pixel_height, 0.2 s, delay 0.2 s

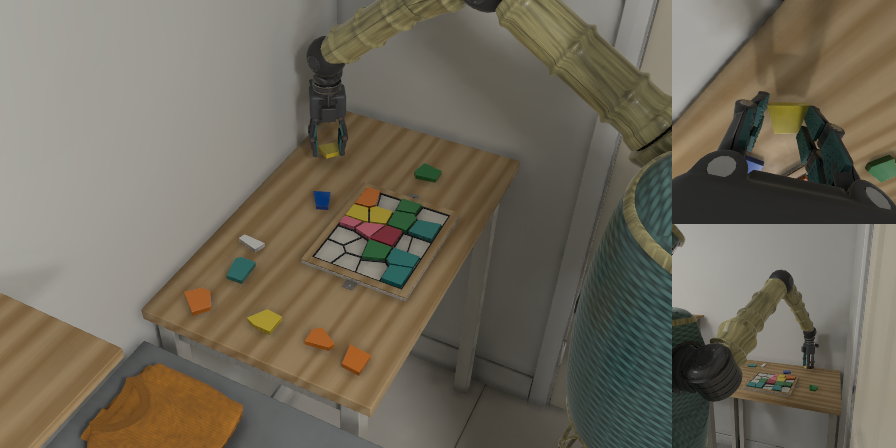R -27 1118 1550, 0 100 0, 100 0 8, 48. Base. Camera 1173, 0 66 75, 100 1 0

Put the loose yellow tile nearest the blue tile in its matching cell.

R331160067500438499498 B500500500
